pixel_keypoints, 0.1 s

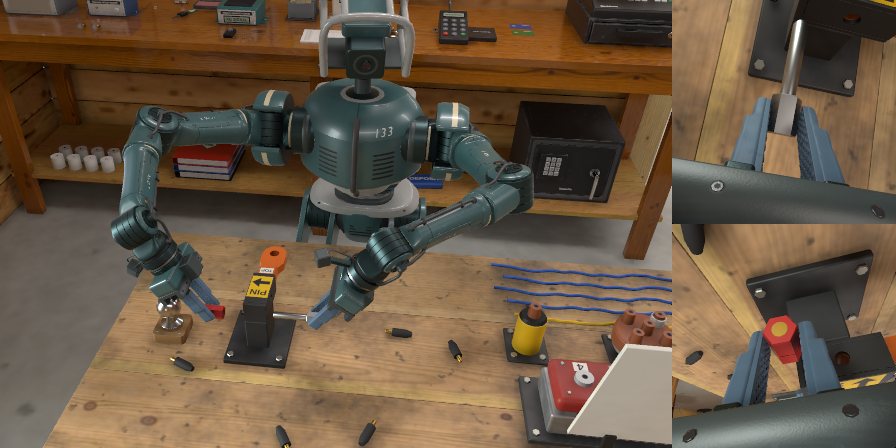R -236 158 1161, 52 73 45, 11 -58 81, 25. L -34 170 1149, -59 61 53, 13 -57 81, 23. Base. Camera 908, 1 -82 -58

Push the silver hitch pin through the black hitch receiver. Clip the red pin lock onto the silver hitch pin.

R338544517376620519381601512 L523563521485609515483627523 B500500500
